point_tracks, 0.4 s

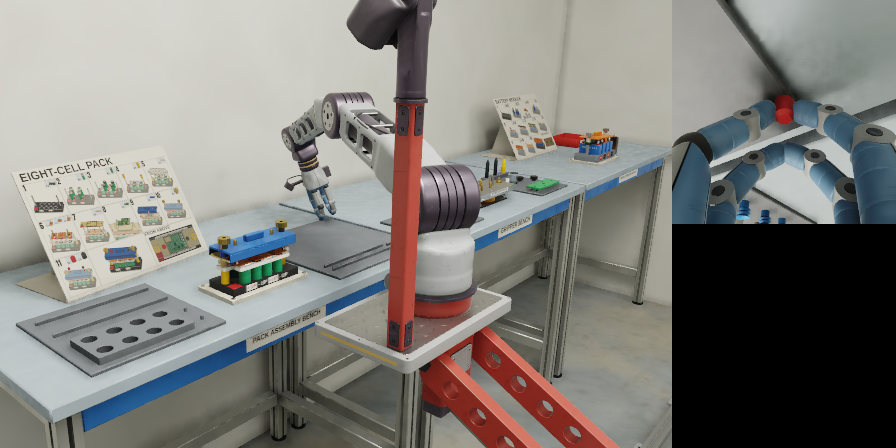R -29 -34 1982, 32 87 37, -31 -27 91, 9, tips 19 -12 146, 18 13 146, -18 5 145, -18 -5 145. Base. Camera 1430, 1 -96 -29
0: (312.3, 175.8, 1.938)
1: (326.9, 212.8, 1.969)
2: (324.0, 210.4, 1.996)
3: (0.019, -0.012, 0.146)
4: (0.018, 0.013, 0.146)
5: (-0.018, 0.005, 0.145)
6: (-0.018, -0.005, 0.145)
base: (0.000, 0.000, 0.000)

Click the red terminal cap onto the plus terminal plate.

0: (306.1, 170.3, 1.882)
1: (320.6, 208.0, 1.918)
2: (318.5, 206.3, 1.936)
3: (0.019, 0.014, 0.131)
4: (0.018, -0.024, 0.123)
5: (-0.018, -0.028, 0.121)
6: (-0.018, 0.028, 0.121)
